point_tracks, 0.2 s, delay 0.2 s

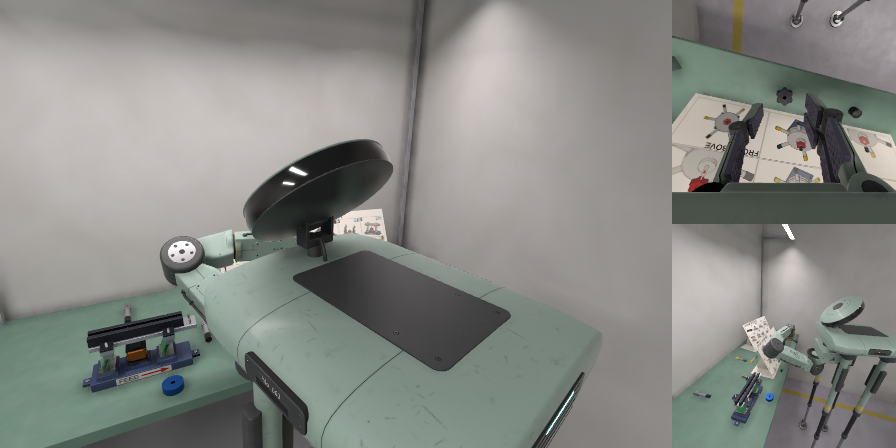R -33 282 1072, -2 94 34, -76 20 -62, 53. Base. Camera 1580, 3 -94 -33
0: (324.6, 282.2, 1.032)
1: (333.3, 313.7, 1.095)
2: (314.2, 322.6, 1.050)
base: (0.000, 0.000, 0.000)

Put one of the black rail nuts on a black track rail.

0: (324.3, 293.6, 1.044)
1: (331.1, 325.0, 1.102)
2: (316.1, 332.5, 1.066)
